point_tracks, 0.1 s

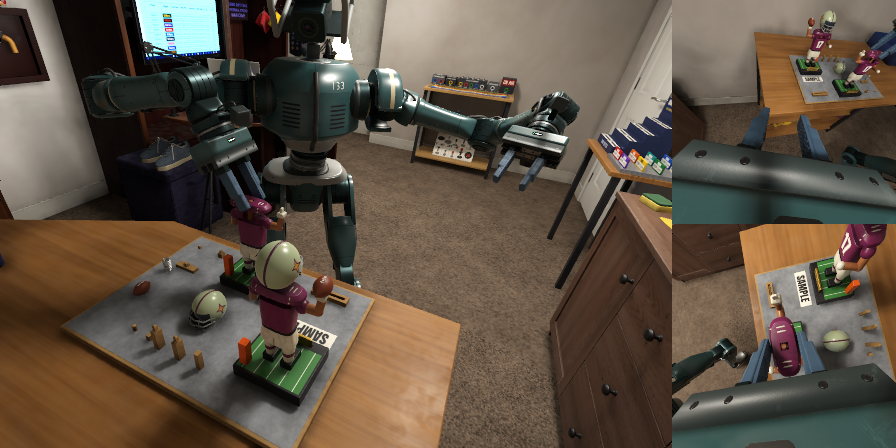R -157 -46 628, 39 87 29, -40 44 -80, 37. L 344 -87 670, -62 74 -27, -72 -39 57, 40. Base. Camera 1306, 7 -86 -51
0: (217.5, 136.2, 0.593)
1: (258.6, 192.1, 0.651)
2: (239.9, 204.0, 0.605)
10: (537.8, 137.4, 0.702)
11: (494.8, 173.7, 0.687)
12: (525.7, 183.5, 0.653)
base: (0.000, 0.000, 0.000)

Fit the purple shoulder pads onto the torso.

0: (218.1, 143.1, 0.600)
1: (253.2, 201.6, 0.642)
2: (246.7, 205.9, 0.626)
10: (537.7, 137.5, 0.702)
11: (494.7, 173.8, 0.687)
12: (525.6, 183.6, 0.653)
